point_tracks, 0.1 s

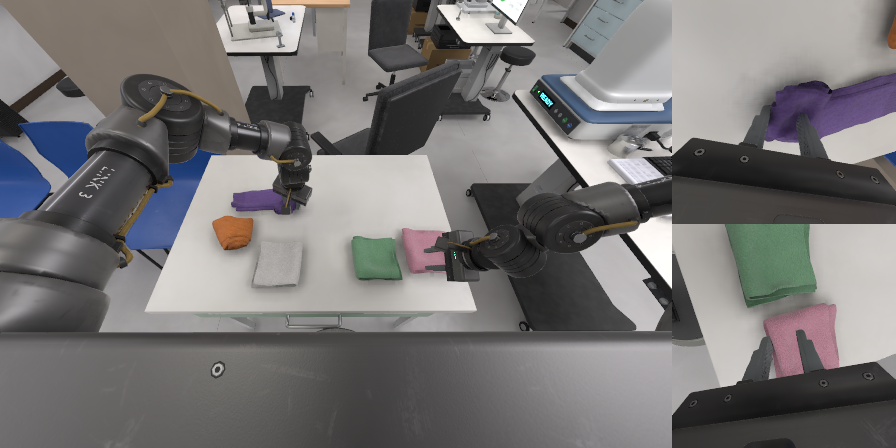R 251 93 595, -31 21 93, 0 -97 23, 34. L -151 -72 772, -19 33 92, -91 -41 -4, 36. Base. Camera 1436, 0 -53 -85
0: (468.1, 254.3, 0.484)
1: (430.4, 268.4, 0.589)
2: (428.4, 248.0, 0.601)
10: (291.8, 185.2, 0.662)
11: (283.7, 198.7, 0.771)
12: (298.7, 205.5, 0.774)
base: (0.000, 0.000, 0.000)

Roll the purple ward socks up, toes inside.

0: (468.0, 253.9, 0.484)
1: (430.2, 268.2, 0.589)
2: (428.3, 247.8, 0.601)
10: (292.9, 186.4, 0.665)
11: (283.7, 199.0, 0.773)
12: (297.1, 205.6, 0.777)
